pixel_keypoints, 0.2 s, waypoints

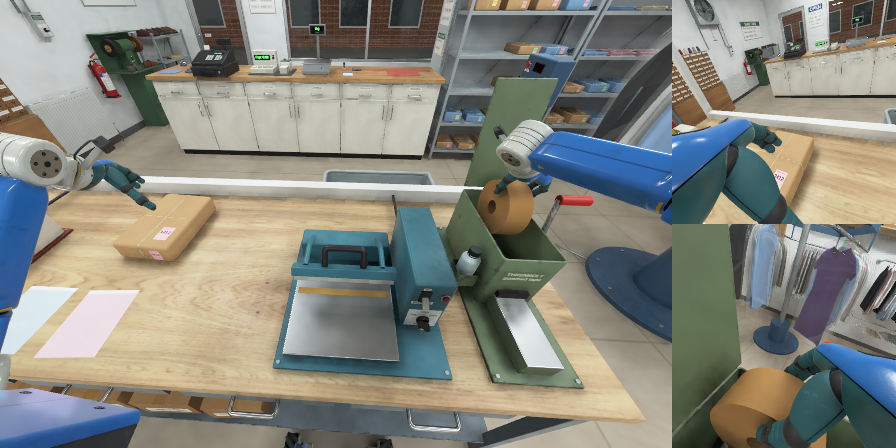R 482 -90 658, 2 39 92, 100 4 -4, 54, tips 16 12 125, 21 80 125, 4 81 126. L -454 -73 572, 34 44 83, 66 51 -55, 96, tips 15 18 120, 21 -111 121, 4 -112 123. Base. Head 3 42. Camera 645, 0 -74 -67

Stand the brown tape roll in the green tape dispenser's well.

R706414508661453507684453508t503540489i499474495m500485496 L248403498314470498303438498t500501500i500500500m500500500
